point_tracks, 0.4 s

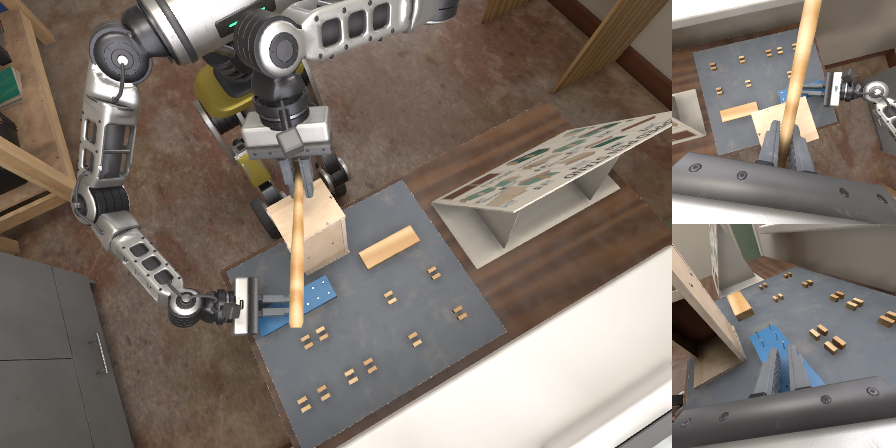R -98 175 744, 92 7 38, 8 93 -35, 12. L -53 -55 530, 10 69 71, -99 5 9, 12. Base. Camera 806, -6 -34 -94
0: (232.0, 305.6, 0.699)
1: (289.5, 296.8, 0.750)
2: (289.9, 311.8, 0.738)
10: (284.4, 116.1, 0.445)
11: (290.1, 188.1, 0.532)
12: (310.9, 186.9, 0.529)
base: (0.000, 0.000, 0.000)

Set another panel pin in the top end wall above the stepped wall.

0: (247.9, 303.5, 0.698)
1: (302.6, 296.0, 0.758)
2: (303.1, 310.9, 0.747)
10: (284.6, 115.7, 0.444)
11: (294.2, 187.7, 0.531)
12: (307.0, 186.9, 0.529)
